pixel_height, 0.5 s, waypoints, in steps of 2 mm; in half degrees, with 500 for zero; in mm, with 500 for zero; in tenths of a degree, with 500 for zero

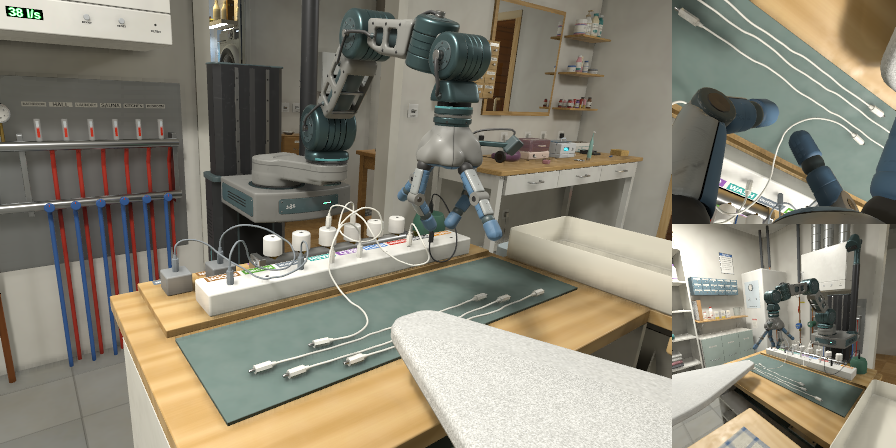R 187 199 734, 0 100 1, -92 0 -40, 20, tips 0 -19 157, 124 0 138, 0 20 157, -124 0 138. Base. Camera 1180, 1 28 96, 100 -4 0

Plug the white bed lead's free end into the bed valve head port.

R395240479499582500501t500500500i500500500m500500500r500500500 B500500500
